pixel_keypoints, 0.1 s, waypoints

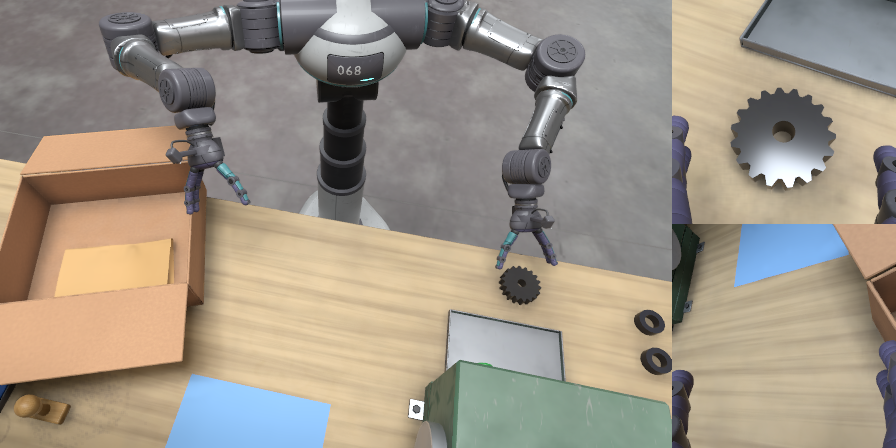R -183 -32 649, 20 96 21, -92 12 37, 83, tips 0 -50 96, 8 49 97, -8 49 97. L 347 69 765, 7 98 17, -99 8 -7, 83, tips 0 49 96, 8 -50 97, -8 -50 97. Camera 743, 2 -51 -86

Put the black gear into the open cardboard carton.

R388359504441463519379483488t500500501i500501500m500501500 L688456500660557500714550500t500500500i500501500m500501500
